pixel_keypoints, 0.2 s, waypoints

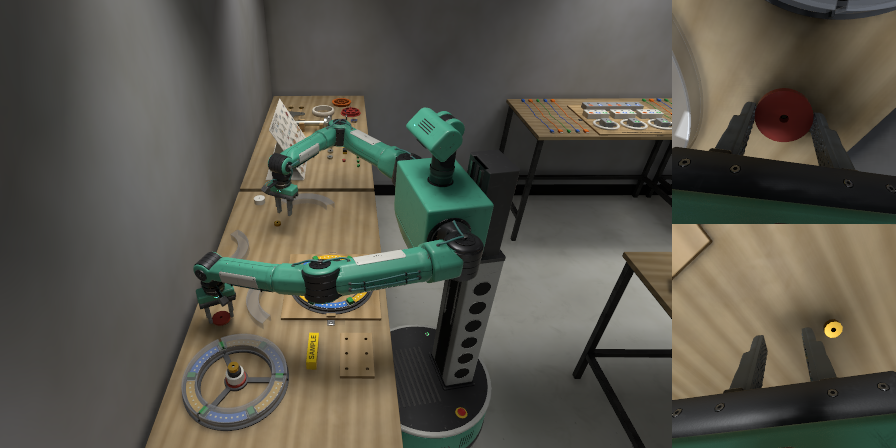R -204 -51 1767, 1 82 58, -90 -24 35, 37. L -373 298 1444, 1 82 58, -92 23 -30, 57. Base. Camera 1104, -1 -82 -58

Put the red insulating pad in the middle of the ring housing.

R446440499454482500442477500 L388563480383612480403601482 B500500500
